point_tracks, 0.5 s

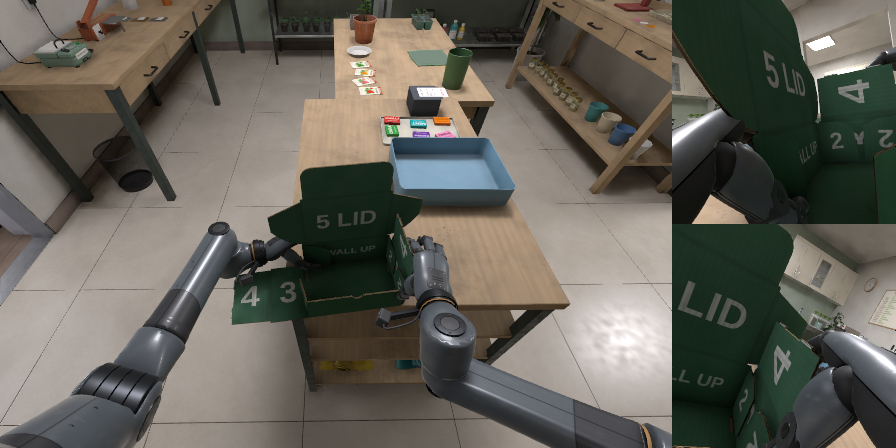R 153 95 655, -10 15 98, 27 -95 17, 96, tips 17 -12 122, 29 106 123, 6 107 125, -18 107 121. L -37 79 766, 81 43 39, -50 86 7, 50, tips 19 -20 123, 27 -87 124, 6 -86 124, -16 -87 121. Base. Head 0 49. Camera 1439, 0 -66 -75
0: (430.4, 267.8, 0.537)
1: (401.0, 295.0, 0.645)
2: (413.8, 241.7, 0.665)
3: (0.017, -0.012, 0.122)
4: (0.029, 0.106, 0.123)
5: (0.006, 0.107, 0.125)
6: (-0.018, 0.107, 0.121)
10: (277.3, 234.6, 0.719)
11: (313.2, 267.0, 0.769)
12: (327.2, 242.6, 0.764)
13: (0.019, -0.020, 0.123)
14: (0.027, -0.087, 0.124)
15: (0.006, -0.086, 0.124)
16: (-0.016, -0.087, 0.121)
base: (0.000, 0.000, 0.000)
head: (0.000, 0.850)

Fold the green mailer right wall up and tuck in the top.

0: (429.5, 267.1, 0.538)
1: (400.4, 294.4, 0.647)
2: (413.2, 241.3, 0.666)
3: (0.017, -0.008, 0.123)
4: (0.029, 0.105, 0.124)
10: (276.4, 239.7, 0.726)
11: (309.5, 275.5, 0.777)
12: (328.0, 243.9, 0.771)
13: (0.013, 0.001, 0.121)
14: (0.027, -0.086, 0.124)
15: (0.006, -0.086, 0.125)
16: (-0.016, -0.085, 0.121)
base: (0.000, 0.000, 0.001)
